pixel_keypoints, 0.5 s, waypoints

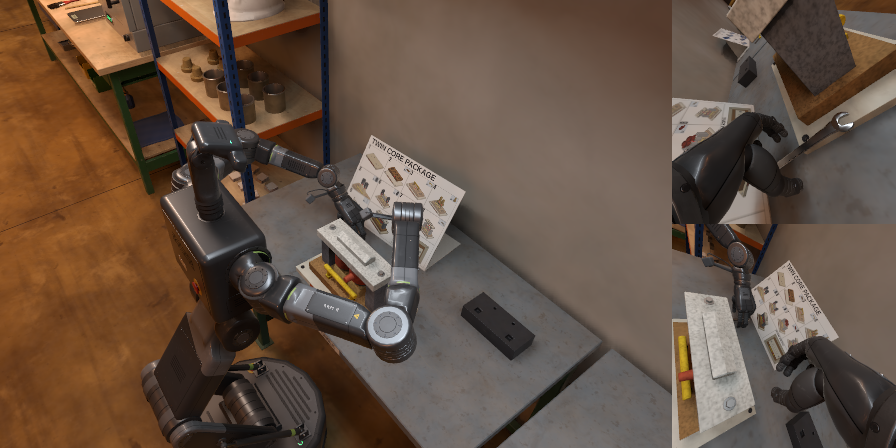R 175 49 1471, 0 72 70, 19 -68 71, 24, tips 15 27 125, 24 66 125, 6 66 125, -10 40 66, -21 39 59. L 52 35 1844, 10 71 70, -64 -49 59, 67, tips 15 -5 125, 23 -88 125, 6 -87 125, -10 -41 66, -22 -39 59. Base. Camera 2185, 0 -72 -69

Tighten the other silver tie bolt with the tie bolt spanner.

R565477500561531502562518498t500500500i501500500m500500500r500500500l500500500 L511479503509510497518522509t500481500i500518500m500516500r500501499l501501499 B500500500
